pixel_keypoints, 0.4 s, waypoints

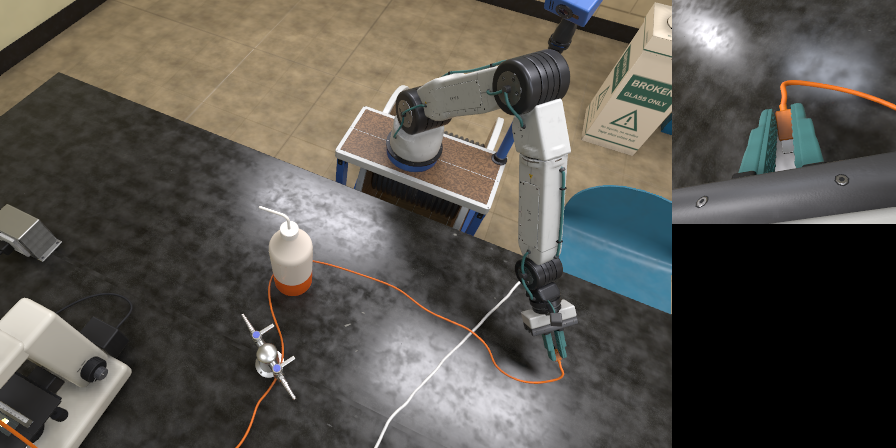R 542 318 1097, 28 94 18, -96 29 1, 15. Camera 1910, 4 -55 -83

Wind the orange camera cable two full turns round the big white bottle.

R660614489669683487660685489
